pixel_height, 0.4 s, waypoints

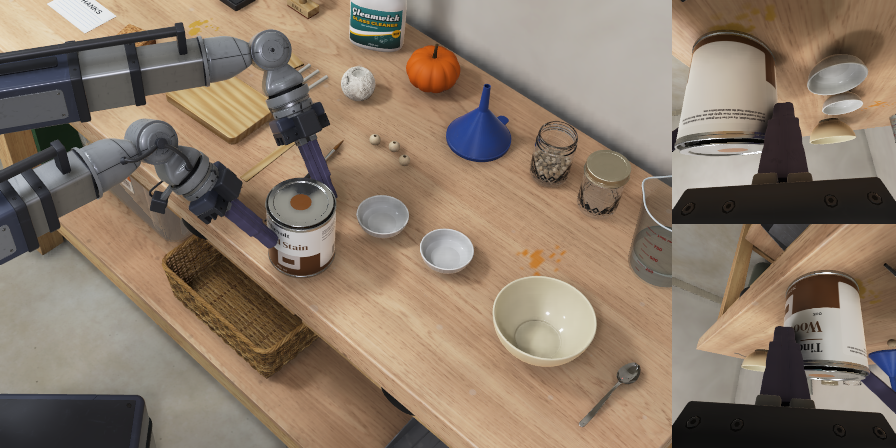R -83 1195 988, 67 73 -12, 16 1 99, 0. L 6 1195 1081, 39 73 -56, 83 -1 56, 0. Camera 1283, 1 76 65, 100 -2 0

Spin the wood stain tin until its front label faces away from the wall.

R269234089501499499500 L326194090499502501501
